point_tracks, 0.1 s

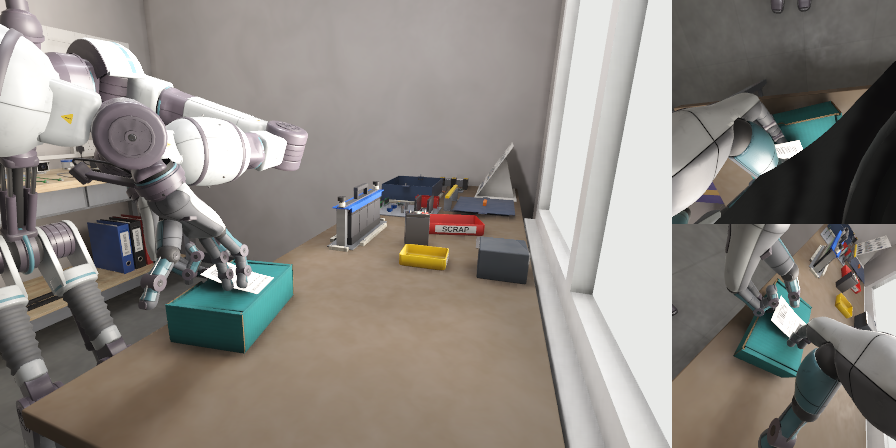R -214 106 584, 8 100 -2, 41 -2 91, 119, tips 21 -29 142, 30 137 148, 5 146 144. L -228 70 724, 90 43 9, 44 -89 -7, 11, tips 21 -36 153, 23 -80 154, 9 -54 93. Base. Camera 364, 0 -97 -26
0: (190.9, 214.2, 0.587)
1: (159.4, 300.6, 0.521)
2: (226.9, 284.2, 0.648)
3: (0.021, -0.029, 0.142)
4: (0.030, 0.137, 0.148)
5: (0.005, 0.146, 0.144)
10: (157.2, 232.6, 0.714)
11: (219.3, 252.5, 0.723)
12: (212.6, 266.7, 0.726)
13: (0.021, -0.036, 0.153)
14: (0.023, -0.080, 0.154)
15: (0.009, -0.054, 0.093)
base: (0.000, 0.000, 0.000)

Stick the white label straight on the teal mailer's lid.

0: (212.5, 204.6, 0.615)
1: (184.2, 284.6, 0.547)
2: (244.1, 273.5, 0.674)
4: (0.030, 0.143, 0.145)
10: (157.7, 232.4, 0.715)
11: (219.8, 252.2, 0.724)
12: (213.0, 266.6, 0.727)
15: (0.009, -0.054, 0.092)
